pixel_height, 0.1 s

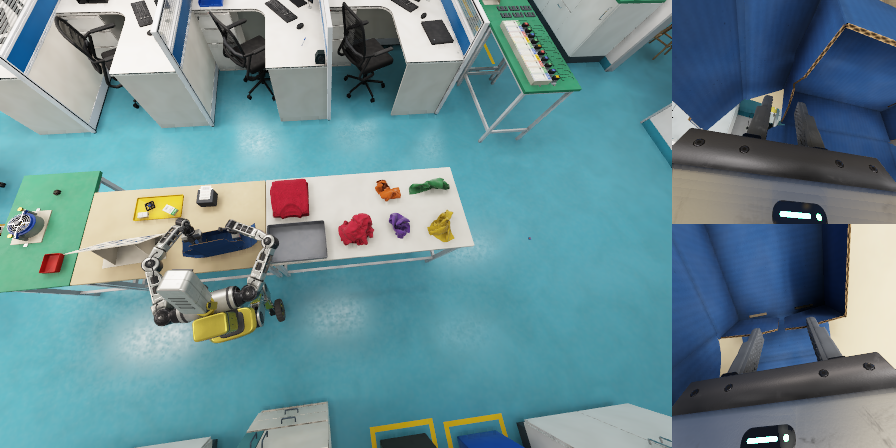R -631 1599 484, -15 99 -2, -28 -3 96, 58. L -876 1585 403, 15 87 -47, 95 0 30, 30. Base. Camera 1682, 3 94 34, 100 -4 0

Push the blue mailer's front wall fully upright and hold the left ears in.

R238235072498500498501 L198245097500500500500 B500500500
